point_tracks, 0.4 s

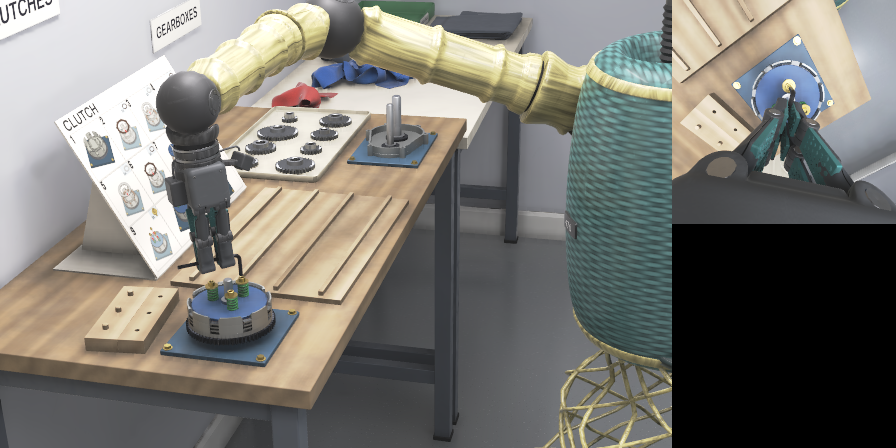R -174 47 1610, 11 92 37, 40 30 -87, 4. Base. Camera 793, -3 -92 -39
0: (200.4, 177.8, 1.565)
1: (211.1, 253.3, 1.620)
2: (216.1, 258.7, 1.599)
base: (0.000, 0.000, 0.000)

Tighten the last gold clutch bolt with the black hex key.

0: (201.2, 181.3, 1.569)
1: (212.4, 256.8, 1.622)
2: (216.6, 261.4, 1.605)
